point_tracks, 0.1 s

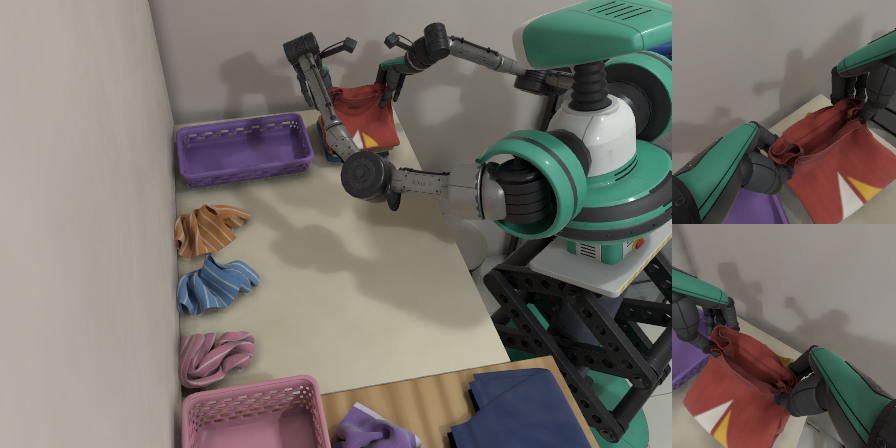R 108 -305 1597, -33 82 46, -38 -56 74, 3, tips 13 37 125, 20 54 126, 3 54 127, -13 48 122, -28 49 109. L -17 -289 1573, 24 77 59, 4 60 -80, 2, tips 17 -41 123, 21 -58 125, 4 -57 125, -12 -52 121, -28 -55 109. Base. Camera 1772, 0 -72 -69
0: (396.9, 53.6, 1.541)
1: (380.9, 101.5, 1.588)
2: (376.9, 97.6, 1.605)
3: (0.013, 0.037, 0.125)
4: (0.020, 0.054, 0.126)
5: (0.003, 0.054, 0.127)
6: (-0.013, 0.048, 0.122)
7: (-0.028, 0.049, 0.109)
10: (315.4, 58.7, 1.502)
11: (328.3, 106.2, 1.564)
12: (328.0, 102.2, 1.581)
13: (0.017, -0.041, 0.123)
14: (0.021, -0.058, 0.125)
15: (0.004, -0.057, 0.125)
16: (-0.012, -0.052, 0.121)
17: (-0.028, -0.055, 0.109)
base: (0.000, 0.000, 0.000)

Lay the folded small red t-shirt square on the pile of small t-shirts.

0: (396.3, 53.8, 1.550)
1: (380.4, 101.4, 1.597)
2: (376.8, 98.1, 1.612)
3: (0.018, 0.065, 0.114)
4: (0.020, 0.038, 0.120)
5: (0.004, 0.045, 0.123)
6: (-0.013, 0.047, 0.122)
7: (-0.027, 0.050, 0.109)
10: (315.0, 59.0, 1.510)
11: (327.8, 106.2, 1.572)
12: (327.5, 102.5, 1.588)
13: (0.018, -0.058, 0.116)
14: (0.020, -0.046, 0.121)
15: (0.004, -0.052, 0.123)
